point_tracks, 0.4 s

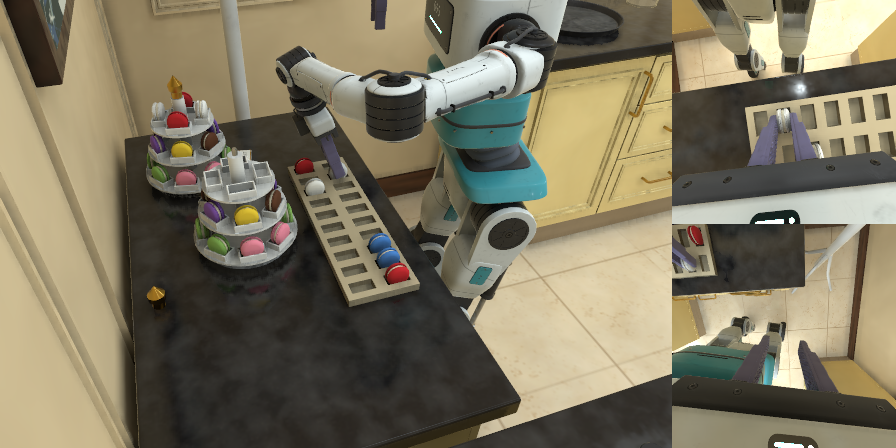R 101 -492 1303, 0 77 64, -10 -63 77, 50. L 1 -123 1198, 30 67 68, 31 60 -74, 21. Base. Camera 707, -1 -77 -64
0: (379.3, -34.9, 1.227)
1: (379.3, 23.8, 1.276)
2: (374.6, 13.7, 1.330)
10: (318.2, 124.2, 1.117)
11: (338.4, 172.4, 1.183)
12: (332.7, 162.6, 1.213)
base: (0.000, 0.000, 0.000)

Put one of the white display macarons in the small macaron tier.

0: (379.2, -34.8, 1.227)
1: (379.3, 23.8, 1.276)
2: (374.6, 13.8, 1.330)
10: (315.3, 106.2, 1.084)
11: (335.4, 155.8, 1.154)
12: (329.9, 147.6, 1.180)
